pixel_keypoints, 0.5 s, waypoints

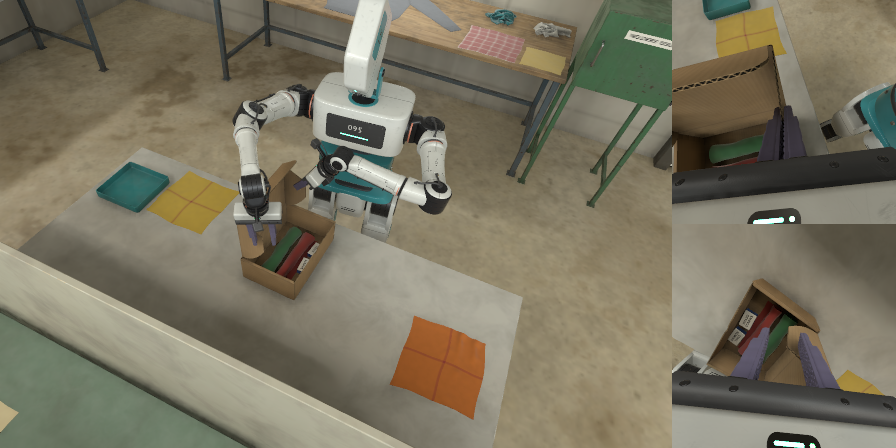R -218 50 1352, -2 57 82, -100 1 -2, 46. L -131 -136 1551, -58 25 78, 53 -62 59, 2. Base. Camera 1327, 7 -65 -75

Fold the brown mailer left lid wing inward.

R422491500436527497419520505 L481424500463439498461443502 B500500500
